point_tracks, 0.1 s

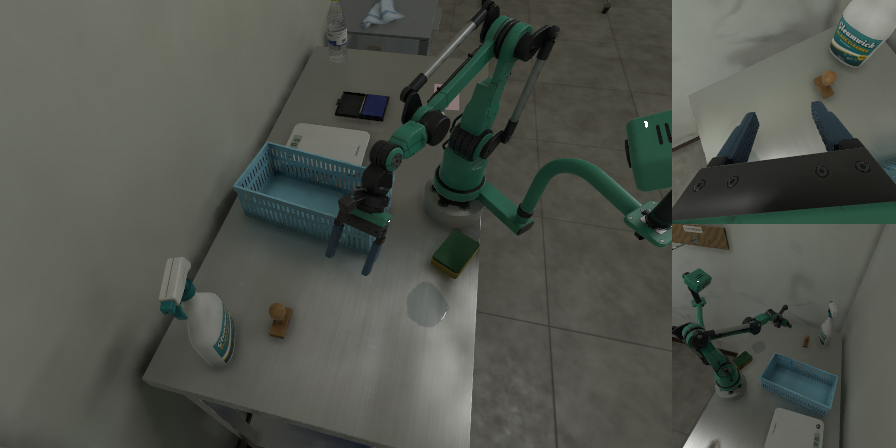R 22 58 670, -30 90 30, -86 -40 32, 58. Camera 763, -5 -60 -80
0: (372.3, 190.8, 0.633)
1: (369.1, 267.9, 0.657)
2: (328.2, 248.0, 0.682)

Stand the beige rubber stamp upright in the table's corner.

0: (342.5, 207.6, 0.655)
1: (338.9, 281.8, 0.678)
2: (301.2, 261.0, 0.705)
